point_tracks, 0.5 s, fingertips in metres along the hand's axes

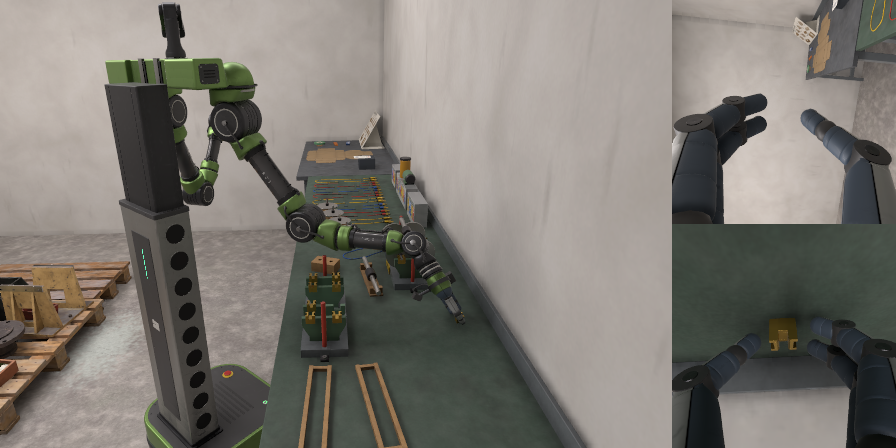R 353 261 1332, 53 78 33, -7 -34 94, 44, tips 0 -30 146, 12 32 147, -12 29 147. L -443 -455 2240, 31 -32 90, 1 94 33, 31, tips 0 24 145, 12 -24 146, -12 -23 146. Base. Camera 1600, -2 -94 -35
0: (437.6, 282.2, 1.292)
1: (460.1, 318.5, 1.302)
2: (453.1, 307.0, 1.362)
3 thumb: (0.000, -0.030, 0.146)
4 index: (0.012, 0.032, 0.147)
5 middle: (-0.012, 0.029, 0.147)
10: (232.0, 133.4, 2.133)
11: (245.0, 135.1, 2.249)
12: (244.1, 124.6, 2.232)
13 thumb: (0.000, 0.024, 0.145)
14 index: (0.012, -0.024, 0.146)
15 middle: (-0.012, -0.023, 0.146)
base: (0.000, 0.000, 0.000)

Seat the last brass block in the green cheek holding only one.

0: (439.2, 267.7, 1.277)
1: (461.9, 304.5, 1.287)
2: (454.8, 293.6, 1.345)
4 index: (0.012, 0.030, 0.146)
5 middle: (-0.012, 0.029, 0.146)
10: (231.9, 133.4, 2.133)
11: (244.9, 135.1, 2.249)
12: (244.1, 124.6, 2.232)
